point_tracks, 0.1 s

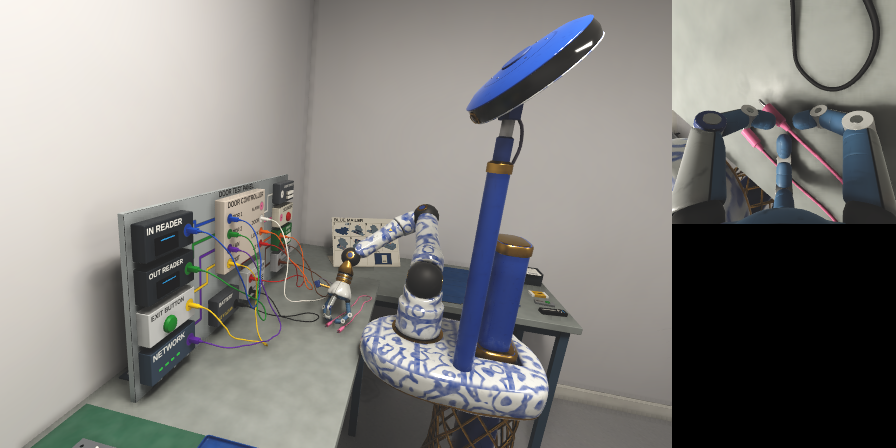R -19 357 1291, -30 92 -27, 33 36 87, 22, tips 0 -19 133, 17 10 133, -17 10 132. Base. Camera 663, 8 -97 -24
0: (339.7, 289.0, 1.323)
1: (327.9, 320.0, 1.273)
2: (331.8, 321.4, 1.309)
3: (0.000, -0.019, 0.133)
4: (0.017, 0.010, 0.133)
5: (-0.017, 0.010, 0.132)
base: (0.000, 0.000, 0.000)

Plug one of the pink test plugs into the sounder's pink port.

0: (339.7, 289.8, 1.325)
1: (328.2, 320.9, 1.275)
2: (332.0, 322.2, 1.309)
3: (0.000, -0.016, 0.133)
4: (0.015, 0.008, 0.133)
5: (-0.015, 0.009, 0.132)
